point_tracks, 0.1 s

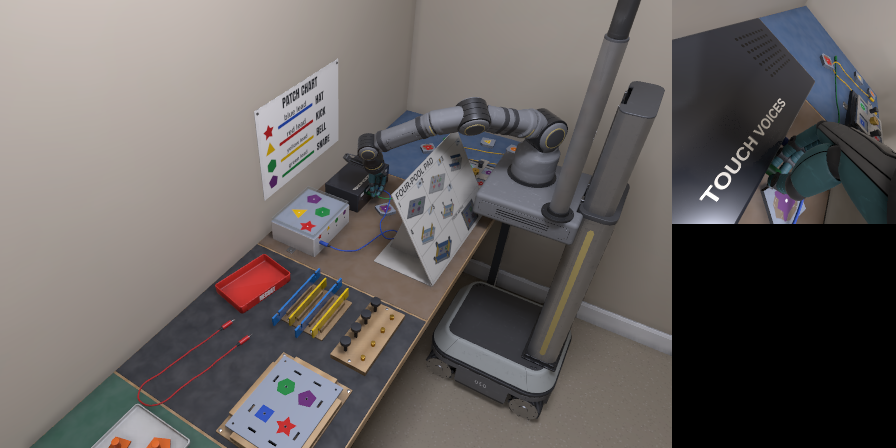R 129 -102 1747, -13 88 45, 62 -28 73, 5, tips 11 30 104, 19 48 105, 5 47 105. Base. Camera 1093, -1 -77 -64
0: (379.8, 158.6, 1.692)
1: (371.5, 193.3, 1.737)
2: (375.8, 191.5, 1.756)
3: (0.011, 0.030, 0.104)
4: (0.019, 0.048, 0.105)
5: (0.005, 0.047, 0.105)
base: (0.000, 0.000, 0.000)

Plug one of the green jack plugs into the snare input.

0: (379.6, 158.7, 1.693)
1: (371.3, 193.5, 1.738)
2: (375.7, 191.6, 1.756)
3: (0.011, 0.029, 0.104)
4: (0.019, 0.049, 0.105)
5: (0.005, 0.048, 0.105)
